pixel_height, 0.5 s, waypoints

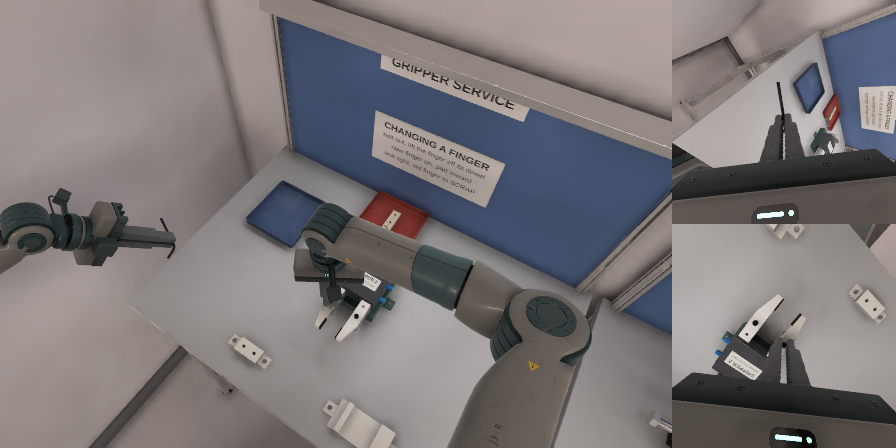R -17 831 398, 0 100 0, -100 0 4, 9. L -373 772 512, 60 71 38, 60 -71 38, 5. Base. Camera 906, -1 81 58, 100 1 0

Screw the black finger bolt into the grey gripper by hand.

R330298075500636500491 L166239135500500500495 B500500500
